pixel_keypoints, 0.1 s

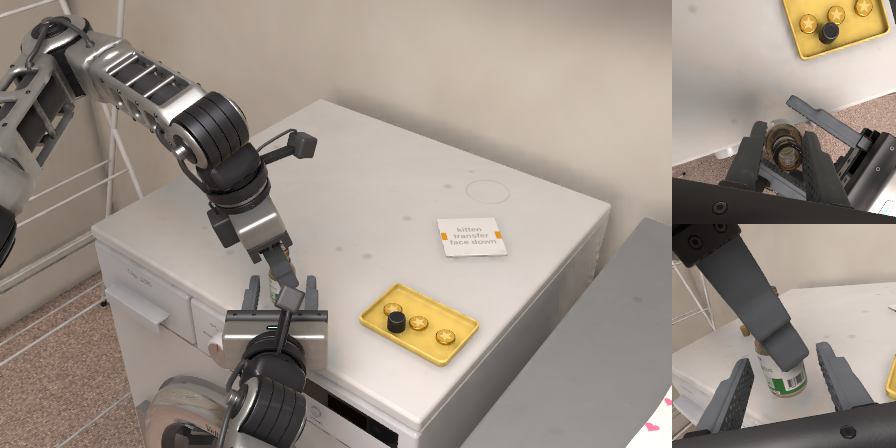R -64 76 898, 1 -51 86, 100 0 -1, 56. L -63 54 878, 30 70 65, 35 55 -76, 31. Camera 667, 0 -81 -59

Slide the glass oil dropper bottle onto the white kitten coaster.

R438713474 L413452506457578509446547501
